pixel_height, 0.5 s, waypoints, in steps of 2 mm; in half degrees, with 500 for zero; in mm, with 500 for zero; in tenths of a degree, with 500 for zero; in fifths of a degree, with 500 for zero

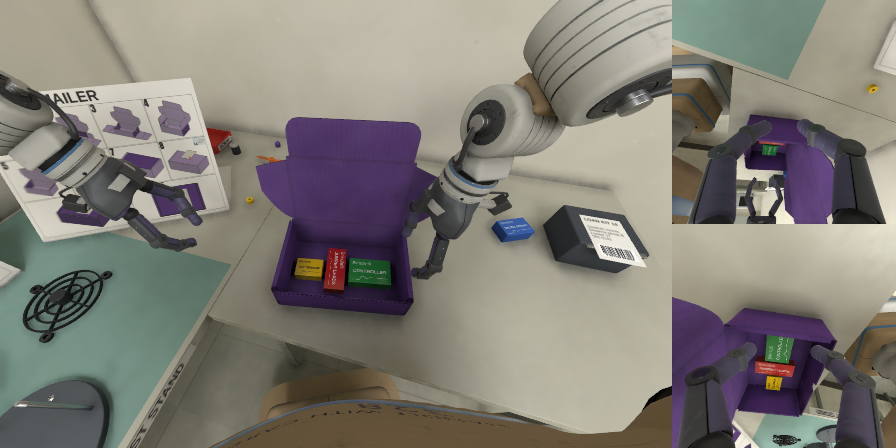R 133 354 232, -17 99 1, 2 2 -100, 63, tips 0 -40 146, 0 39 146. L -250 331 258, 42 91 7, -15 0 99, 30, tips 0 24 146, 0 -23 147. Base. Head -9 50. Camera 1272, 0 77 63, 100 0 0

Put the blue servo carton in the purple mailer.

R479246459500490492501t500500500i500500500 L190229471500500500501i500500500 B500500500 E501500
